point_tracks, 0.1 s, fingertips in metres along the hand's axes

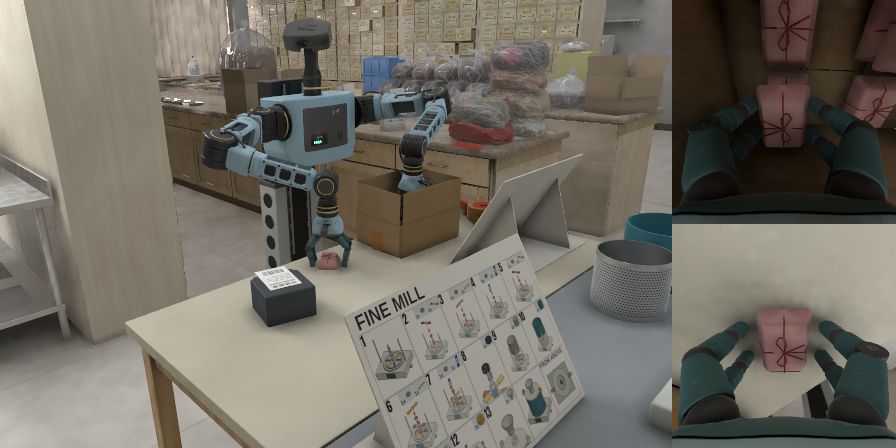R -19 101 1495, 3 95 33, -99 -1 10, 72, tips 19 -44 131, 19 44 131, -19 44 131, -19 -44 131. L 240 -37 1708, 2 91 42, -76 28 -59, 48, tips 19 31 130, 19 -33 131, -19 -32 131, -19 32 131. Base. Camera 1396, -3 -95 -33
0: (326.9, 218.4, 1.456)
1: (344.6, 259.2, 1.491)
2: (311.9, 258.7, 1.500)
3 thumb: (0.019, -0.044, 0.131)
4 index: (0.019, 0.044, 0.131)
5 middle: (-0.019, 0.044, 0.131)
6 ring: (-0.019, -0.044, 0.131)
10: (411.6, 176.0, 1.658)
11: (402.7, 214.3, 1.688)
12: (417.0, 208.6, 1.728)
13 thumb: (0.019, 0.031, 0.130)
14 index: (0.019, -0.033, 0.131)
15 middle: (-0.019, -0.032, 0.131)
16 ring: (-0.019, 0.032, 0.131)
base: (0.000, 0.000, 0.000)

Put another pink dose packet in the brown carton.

0: (326.7, 218.4, 1.457)
1: (344.5, 259.1, 1.491)
2: (311.8, 258.7, 1.500)
10: (411.4, 180.9, 1.664)
11: (404.3, 218.3, 1.699)
12: (415.3, 213.8, 1.730)
13 thumb: (0.019, 0.023, 0.129)
14 index: (0.019, -0.020, 0.128)
15 middle: (-0.019, -0.020, 0.128)
16 ring: (-0.019, 0.019, 0.128)
